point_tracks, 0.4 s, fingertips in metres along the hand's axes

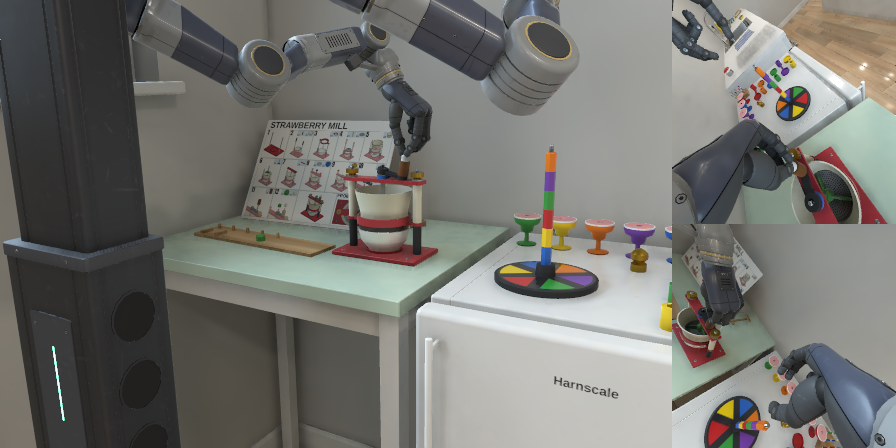R 326 -246 1075, 3 97 23, 13 -23 96, 40, tips 15 19 124, 24 75 125, 7 74 125, -10 40 66, -21 39 59. L 143 -151 1247, -5 95 31, -84 -21 50, 0, tips 16 -41 124, 21 -53 124, 4 -50 122, -10 -40 66, -21 -39 59. Base. Camera 1218, -3 -97 -23
0: (523.5, 11.1, 1.047)
1: (523.4, 83.2, 1.046)
2: (517.8, 82.8, 1.104)
3 thumb: (0.015, 0.019, 0.124)
4 index: (0.024, 0.075, 0.125)
5 middle: (0.007, 0.074, 0.125)
6 ring: (-0.010, 0.040, 0.066)
7 little: (-0.021, 0.039, 0.059)
10: (410.3, 89.0, 1.209)
11: (400.6, 148.1, 1.252)
12: (409.3, 149.6, 1.242)
13 thumb: (0.016, -0.041, 0.124)
14 index: (0.021, -0.053, 0.124)
15 middle: (0.004, -0.050, 0.122)
16 ring: (-0.010, -0.040, 0.066)
17 little: (-0.021, -0.039, 0.059)
base: (0.000, 0.000, 0.000)

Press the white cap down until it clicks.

0: (524.1, 11.9, 1.050)
1: (524.0, 83.8, 1.049)
2: (518.3, 83.3, 1.107)
4 index: (0.024, 0.074, 0.125)
5 middle: (0.006, 0.075, 0.125)
6 ring: (-0.010, 0.041, 0.066)
10: (411.0, 92.0, 1.214)
11: (399.5, 150.7, 1.256)
12: (408.2, 152.4, 1.246)
13 thumb: (0.016, -0.042, 0.125)
14 index: (0.021, -0.048, 0.123)
15 middle: (0.003, -0.057, 0.127)
